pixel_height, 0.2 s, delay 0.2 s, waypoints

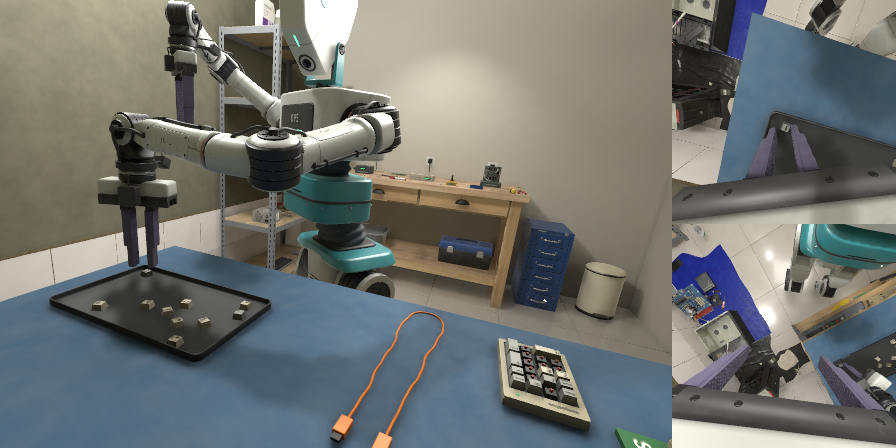R -416 -9 986, 0 100 0, 51 0 -86, 128. L -376 277 668, 0 100 0, 100 0 4, 26. Camera 316, 2 25 97, 100 -8 0

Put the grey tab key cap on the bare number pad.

R184120324500501500500 L144263033500470500500
